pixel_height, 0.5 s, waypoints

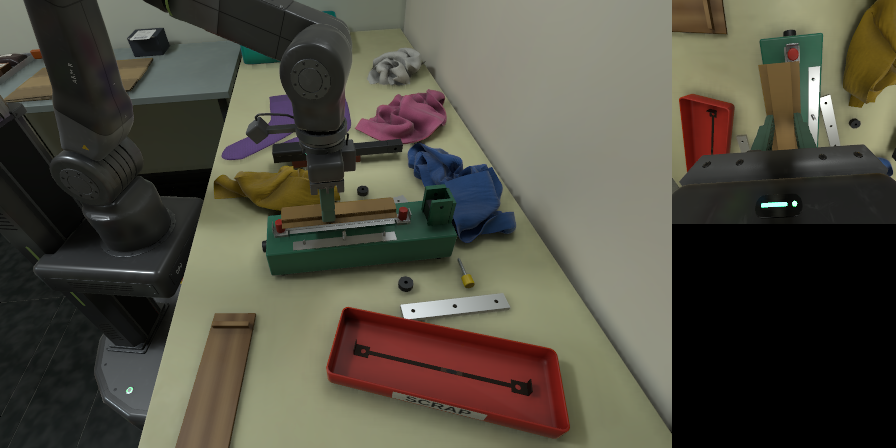R -30 393 432, 0 100 0, -10 0 99, 27. Base. Camera 529, -3 71 71, 100 4 0

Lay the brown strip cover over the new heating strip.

R331214097501500500497 B500501500
